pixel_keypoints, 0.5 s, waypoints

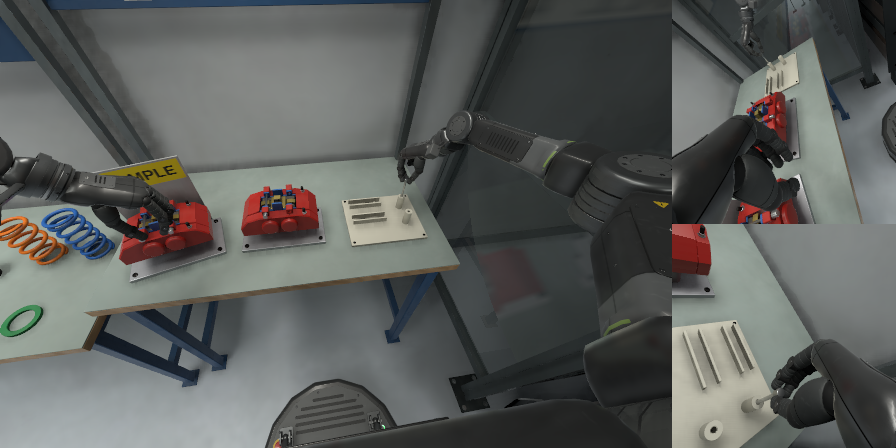R 217 -139 745, -1 66 75, -68 -55 48, 3, tips 15 37 124, 23 57 126, 6 54 125, -10 42 56, -22 42 51. L -356 14 471, 0 65 76, -88 36 -31, 20, tips 15 -29 125, 21 -64 126, 4 -64 125, -12 -65 122, -28 -67 109. Base. Head -8 48. Camera 604, 0 -66 -75

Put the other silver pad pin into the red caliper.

R578362403571419429566416423t501508497i499495498m500496498r501499501l501499500 L273437500306514502326505498t500500500i500500500m500500501r500500500l500500500 B500500500
